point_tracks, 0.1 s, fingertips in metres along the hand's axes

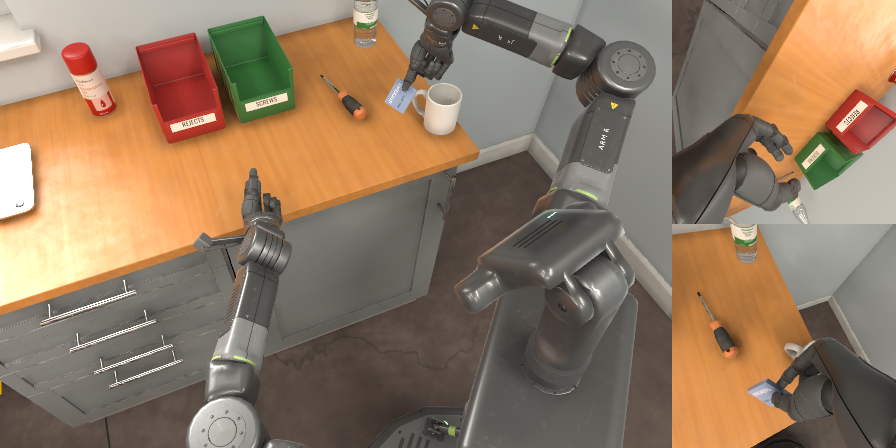R 153 -297 1120, -40 72 57, 41 -42 81, 0, tips 15 39 125, 16 57 126, 6 44 65, -10 43 57, -22 41 52. L -164 -85 1046, -8 -91 42, 15 -42 -89, 30, tips 15 -24 124, 24 -69 125, 6 -69 126, -10 -40 66, -22 -39 60. Camera 902, -3 -59 -81
0: (436.2, 30.3, 1.052)
1: (405.8, 83.6, 1.112)
2: (408.6, 81.7, 1.128)
3 thumb: (0.015, 0.039, 0.125)
4 index: (0.016, 0.057, 0.126)
5 middle: (0.006, 0.044, 0.065)
6 ring: (-0.010, 0.043, 0.057)
7 little: (-0.022, 0.041, 0.052)
10: (252.9, 235.7, 0.996)
11: (252.4, 173.7, 1.024)
12: (252.1, 186.2, 1.068)
13 thumb: (0.015, -0.024, 0.124)
14 index: (0.024, -0.069, 0.125)
15 middle: (0.006, -0.069, 0.126)
16 ring: (-0.010, -0.040, 0.066)
17 little: (-0.022, -0.039, 0.060)

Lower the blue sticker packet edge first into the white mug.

0: (444.4, 20.2, 1.045)
1: (420.4, 75.9, 1.116)
2: (423.1, 72.7, 1.131)
3 thumb: (0.016, 0.047, 0.122)
4 index: (0.017, 0.049, 0.123)
6 ring: (-0.011, 0.043, 0.057)
7 little: (-0.021, 0.041, 0.052)
10: (252.9, 235.6, 0.996)
11: (252.4, 173.6, 1.024)
12: (252.1, 186.1, 1.068)
13 thumb: (0.015, -0.025, 0.124)
14 index: (0.024, -0.070, 0.125)
15 middle: (0.006, -0.070, 0.126)
17 little: (-0.021, -0.039, 0.060)
